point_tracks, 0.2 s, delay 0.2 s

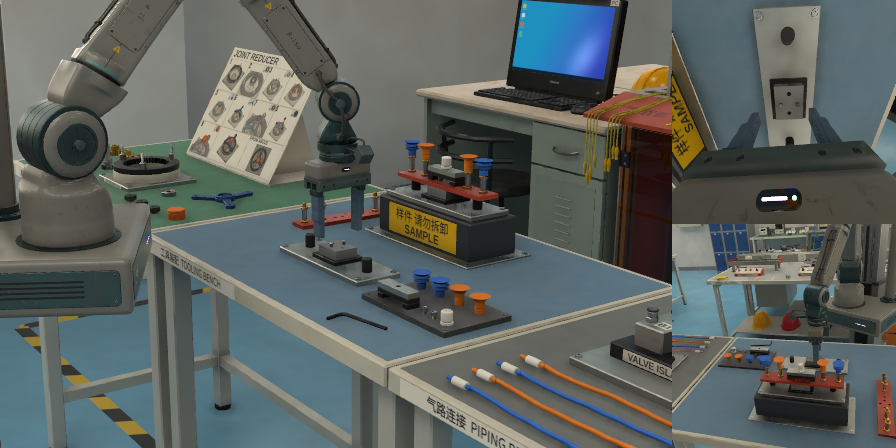R 4 5 1964, 1 97 26, -81 16 -57, 70. Base. Camera 591, 0 -96 -27
0: (336.6, 158.5, 1.933)
1: (357.5, 221.6, 1.990)
2: (316.1, 229.7, 1.939)
base: (0.000, 0.000, 0.000)

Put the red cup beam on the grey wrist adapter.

0: (341.3, 134.0, 2.024)
1: (350.0, 193.0, 2.096)
2: (332.4, 204.1, 2.015)
